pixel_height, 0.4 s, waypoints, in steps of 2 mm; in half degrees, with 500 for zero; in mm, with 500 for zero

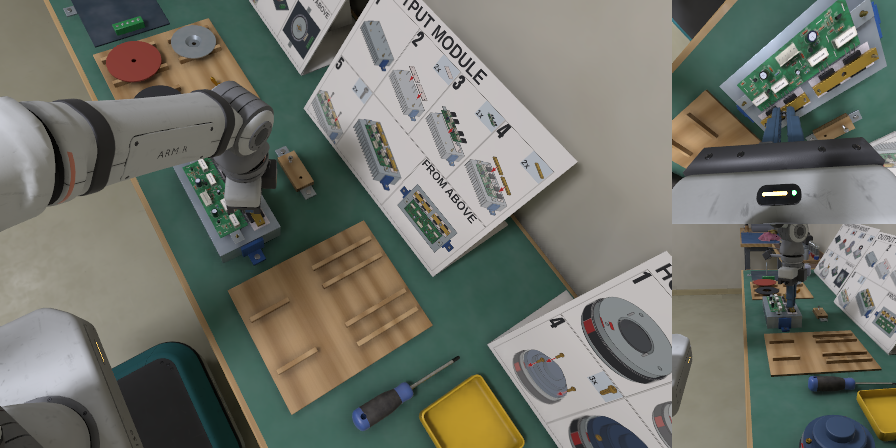R -69 666 328, 0 100 0, -1 0 100, 8. Camera 1581, 10 91 40, 99 -11 0

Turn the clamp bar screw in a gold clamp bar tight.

R249201457501608500493
